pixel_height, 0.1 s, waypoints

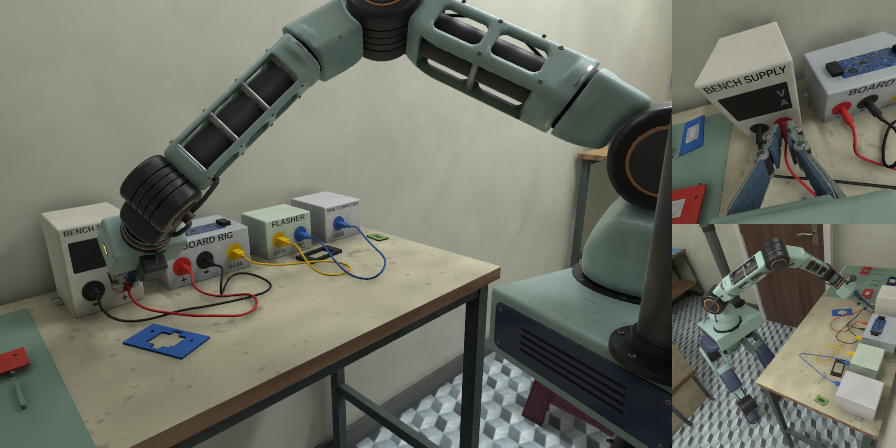R -346 283 692, -51 62 60, 76 -1 65, 11. Camera 340, -1 28 96, 100 4 0

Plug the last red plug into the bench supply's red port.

R125278057500501500523
